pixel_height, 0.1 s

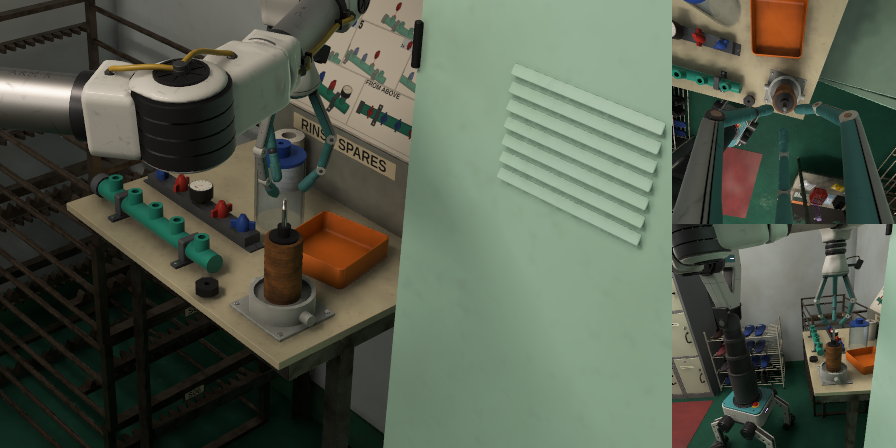R -38 731 1360, 0 100 0, 47 0 -88, 37, tips 0 -25 200, 22 13 199, -21 12 199. Base. Camera 951, 2 50 86, 100 -5 0

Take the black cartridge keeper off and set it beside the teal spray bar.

R283214166500500500496t500504500i497498500m503499500 B500500500
